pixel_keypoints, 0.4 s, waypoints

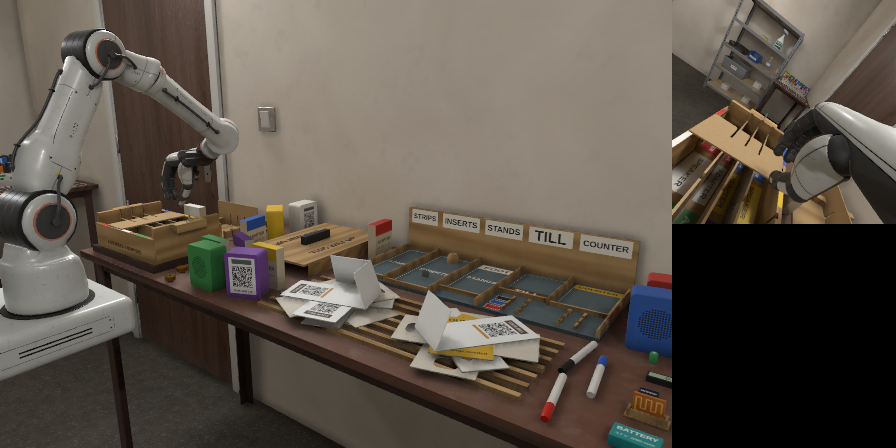R -490 -81 1597, -27 86 44, -72 -48 51, 24, tips 22 44 177, 34 89 178, 9 89 178, -14 57 94, -30 55 85. Base. Camera 470, -2 -97 -25

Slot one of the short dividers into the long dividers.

R354423494345472505339460499t500500499i500500500m500500500r500500500l500500500 B500500500
